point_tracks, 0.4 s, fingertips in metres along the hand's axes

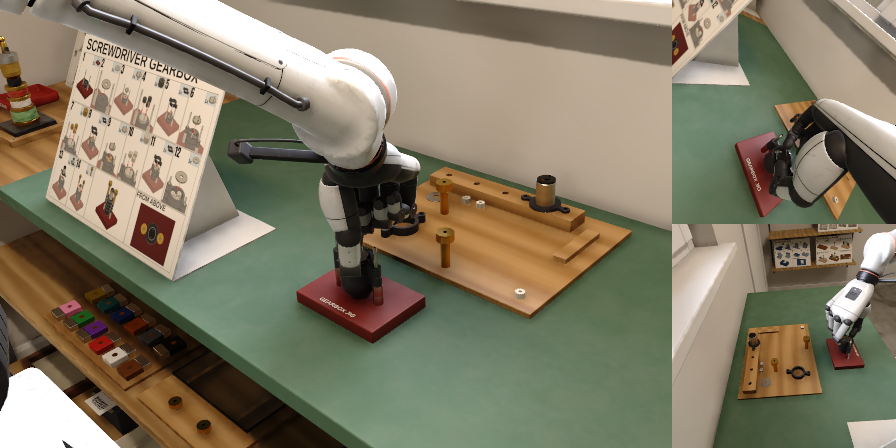R 26 43 937, 8 86 50, 15 -50 85, 12, tips 24 42 155, 25 88 157, 9 63 96, -14 59 86, -30 57 77. Base. Camera 566, -8 -87 -49
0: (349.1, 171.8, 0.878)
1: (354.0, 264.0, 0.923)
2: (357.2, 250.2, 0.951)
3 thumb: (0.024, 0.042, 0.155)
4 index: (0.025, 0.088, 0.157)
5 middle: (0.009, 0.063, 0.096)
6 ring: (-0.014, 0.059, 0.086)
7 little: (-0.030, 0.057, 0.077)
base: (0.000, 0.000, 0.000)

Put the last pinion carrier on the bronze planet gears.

0: (349.5, 173.1, 0.879)
1: (354.3, 265.5, 0.924)
2: (357.6, 251.0, 0.953)
3 thumb: (0.024, 0.040, 0.155)
4 index: (0.025, 0.089, 0.156)
7 little: (-0.030, 0.058, 0.077)
